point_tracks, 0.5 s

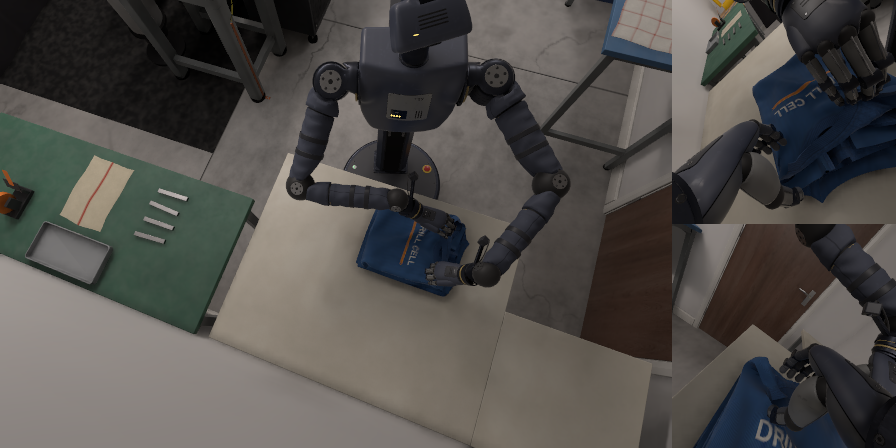R 357 2 1313, 37 34 86, 86 22 -46, 50, tips 15 14 124, 21 79 125, 4 79 125, -12 80 121, -28 82 109. L 363 166 1265, 22 31 92, 94 18 -29, 66, tips 15 -6 124, 21 -87 125, 4 -87 125, -13 -88 122, -28 -90 109. Base. Camera 2196, -8 -26 -96
0: (433.6, 210.5, 1.209)
1: (428.8, 221.3, 1.329)
2: (448.9, 225.7, 1.297)
3: (0.015, 0.014, 0.124)
4: (0.021, 0.079, 0.125)
5: (0.004, 0.079, 0.125)
6: (-0.012, 0.080, 0.121)
7: (-0.028, 0.082, 0.109)
10: (446.2, 265.5, 1.154)
11: (457.9, 275.9, 1.252)
12: (431.4, 270.2, 1.277)
13: (0.015, -0.006, 0.124)
14: (0.021, -0.087, 0.125)
15: (0.004, -0.087, 0.125)
16: (-0.013, -0.088, 0.122)
17: (-0.028, -0.090, 0.109)
base: (0.000, 0.000, 0.000)

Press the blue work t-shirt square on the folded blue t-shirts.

0: (432.6, 210.9, 1.217)
1: (428.5, 222.0, 1.336)
2: (448.4, 226.3, 1.303)
4: (0.021, 0.079, 0.126)
6: (-0.012, 0.079, 0.121)
7: (-0.028, 0.081, 0.109)
10: (445.7, 264.8, 1.155)
11: (457.9, 275.5, 1.252)
12: (431.4, 269.7, 1.278)
16: (-0.013, -0.087, 0.122)
